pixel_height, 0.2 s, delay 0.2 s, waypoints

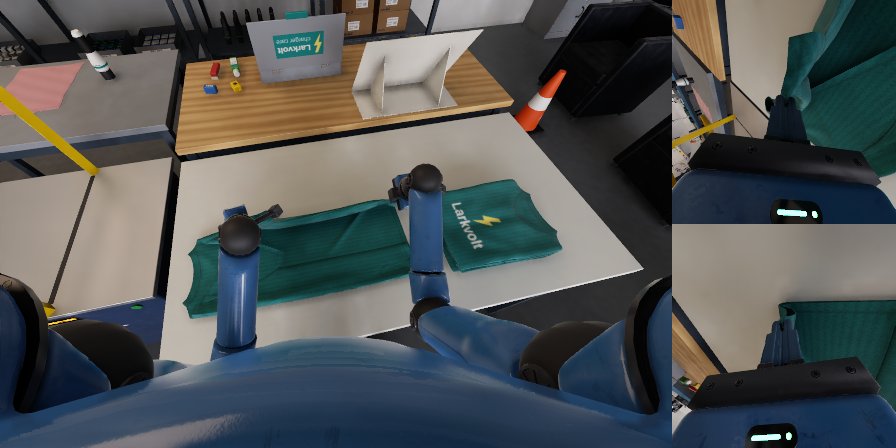R 191 676 485, -9 91 40, 19 41 -89, 4. L -260 598 353, -35 74 57, 24 66 -71, 3. Base. Head 0 60. Camera 746, 0 87 50, 100 0 0

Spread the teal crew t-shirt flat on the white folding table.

R395201065505500501499 L240230141501491499501 B500500500
